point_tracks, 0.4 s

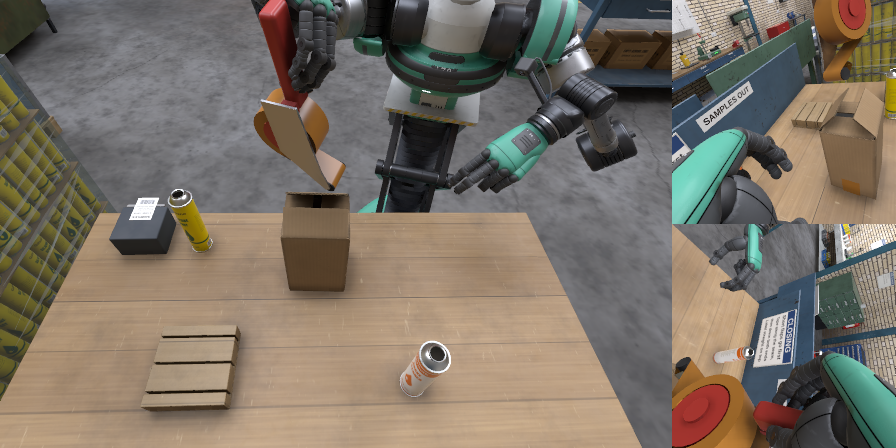R -53 -193 448, -23 86 45, 92 35 -19, 16, tips 15 32 124, 22 63 125, 3 62 125, -13 61 122, -28 61 109. L 246 -86 639, -41 45 79, 68 -43 60, 48, tips 15 -15 124, 23 -78 126, 6 -78 125, -10 -40 66, -22 -39 59. Base. Camera 784, 3 -62 -78
0: (313.9, -29.8, 0.395)
1: (283.5, 74.6, 0.452)
2: (307.8, 81.7, 0.445)
3: (0.015, 0.032, 0.124)
4: (0.022, 0.063, 0.125)
5: (0.003, 0.062, 0.125)
6: (-0.013, 0.061, 0.122)
7: (-0.028, 0.061, 0.109)
10: (517.5, 136.3, 0.545)
11: (472.0, 171.7, 0.660)
12: (456.1, 184.1, 0.619)
13: (0.015, -0.015, 0.124)
14: (0.023, -0.078, 0.126)
15: (0.006, -0.078, 0.125)
16: (-0.010, -0.040, 0.066)
17: (-0.022, -0.039, 0.059)
base: (0.000, 0.000, 0.000)

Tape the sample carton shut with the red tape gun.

0: (238.4, -31.2, 0.428)
1: (221.0, 67.8, 0.472)
2: (235.4, 71.3, 0.471)
3: (0.016, 0.063, 0.111)
4: (0.021, 0.047, 0.119)
5: (0.004, 0.055, 0.122)
6: (-0.013, 0.057, 0.121)
10: (472.1, 138.7, 0.546)
11: (423.3, 169.7, 0.656)
12: (413.7, 187.4, 0.608)
13: (0.015, -0.015, 0.125)
15: (0.006, -0.079, 0.125)
16: (-0.010, -0.041, 0.065)
17: (-0.021, -0.039, 0.059)
